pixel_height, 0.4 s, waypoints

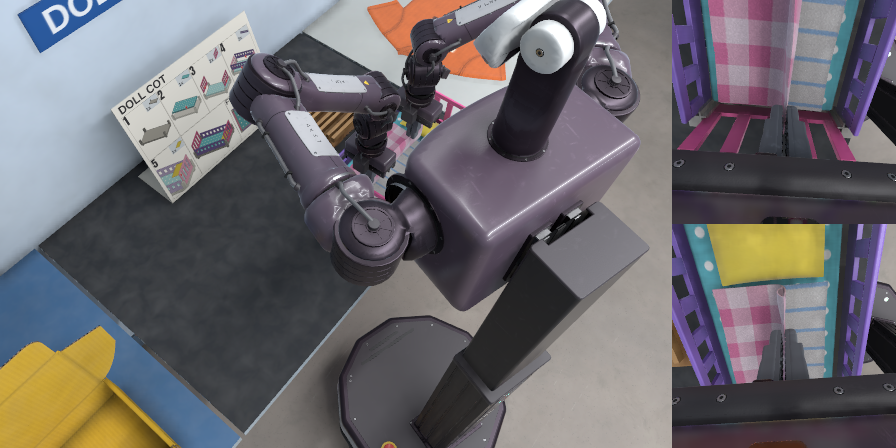R 197 1081 911, 0 100 0, 78 0 -62, 2. L 80 1080 765, 0 100 0, 78 0 -62, 3. Base. Camera 1203, 0 86 51, 100 0 0

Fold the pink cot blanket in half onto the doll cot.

R422149083500500500503 L379196084500500500503 B500500500
